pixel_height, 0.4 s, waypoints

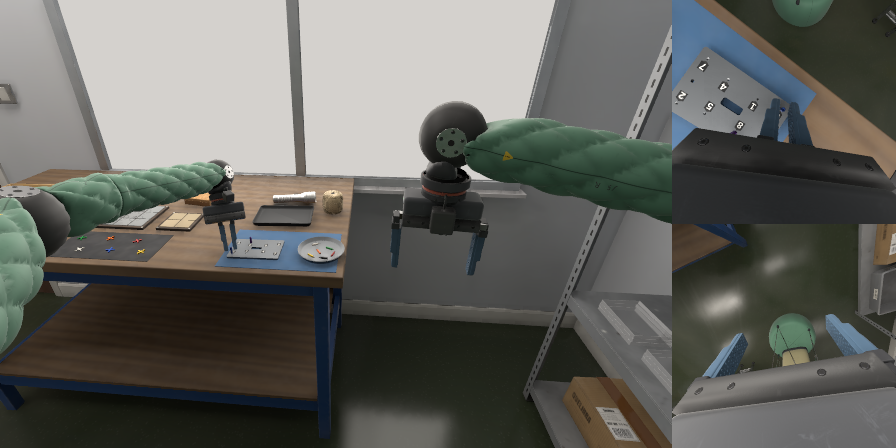R 159 321 463, 0 100 0, 98 0 -19, 110. L -304 518 828, 17 86 -48, -95 1 -33, 13. Camera 551, 0 47 88, 100 0 0

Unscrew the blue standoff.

R431261230 L229245033500515501487
